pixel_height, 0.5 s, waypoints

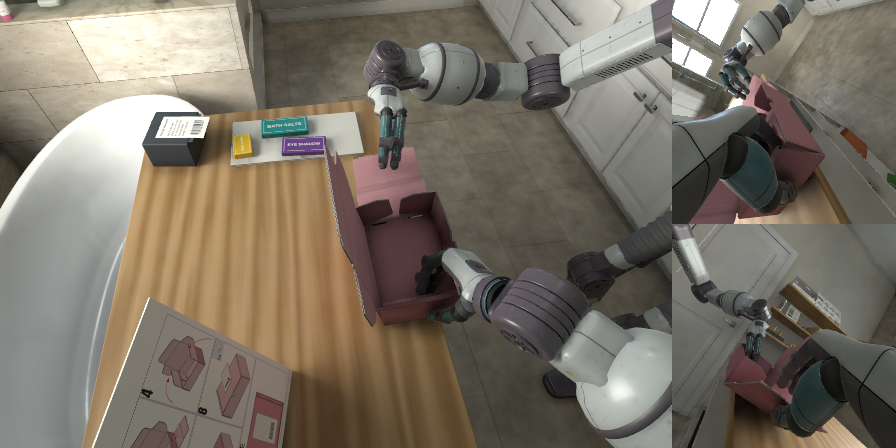R 104 637 638, -6 71 -70, -6 -71 -71, 27, tips 21 34 153, 30 81 155, 6 82 155. L 159 670 321, -37 93 0, 8 3 -100, 31, tips 22 -34 153, 30 -87 154, 6 -83 154. Base. Camera 723, -2 81 59, 100 2 0

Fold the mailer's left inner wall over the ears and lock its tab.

R389159087500500500501t500499501i500500500m500500500 L443273111505484494469t503467490i500520495m500509497 B500500500
